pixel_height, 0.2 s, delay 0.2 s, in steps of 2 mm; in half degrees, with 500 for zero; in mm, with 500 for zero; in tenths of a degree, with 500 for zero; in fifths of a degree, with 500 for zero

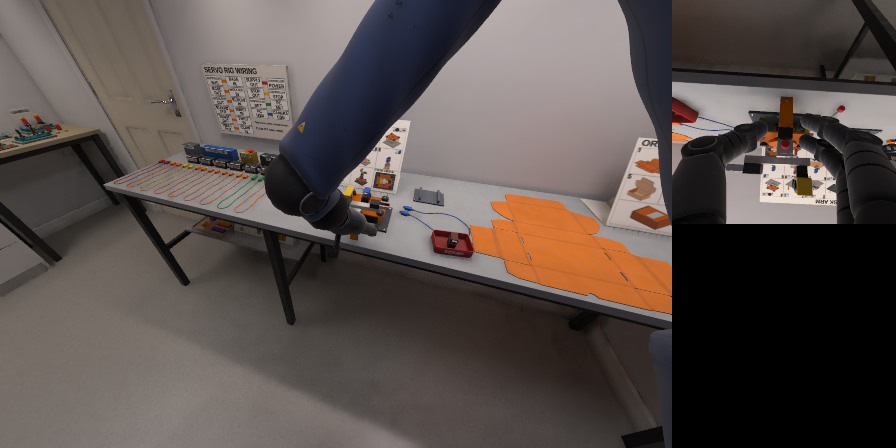R 45 407 499, 23 71 67, -94 0 33, 42, tips 0 -33 177, 15 31 178, -15 32 178. Base. Head 3 38. Camera 1284, 0 62 78, 100 0 0

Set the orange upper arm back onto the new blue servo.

R351226437500500500499t500501500i500500500m500500500 B500500500
